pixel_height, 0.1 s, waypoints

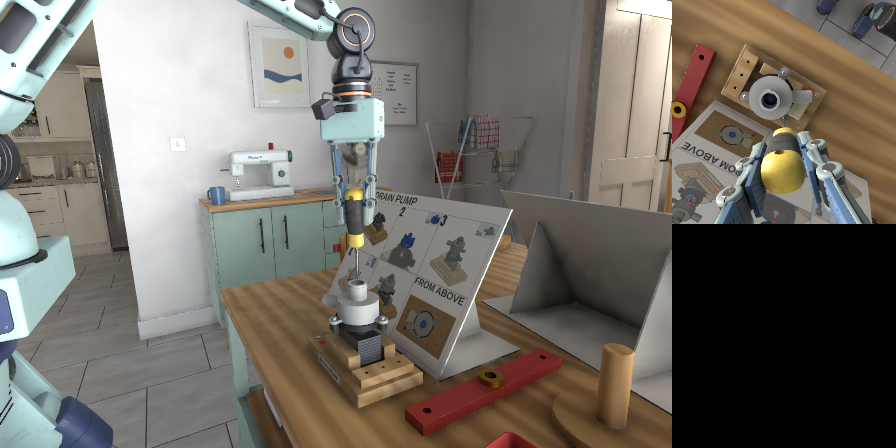R 29 108 634, 0 100 1, -94 0 33, 31. Base. Camera 374, -1 20 98, 100 4 0

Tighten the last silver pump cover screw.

R353212264499561500491 B500500500
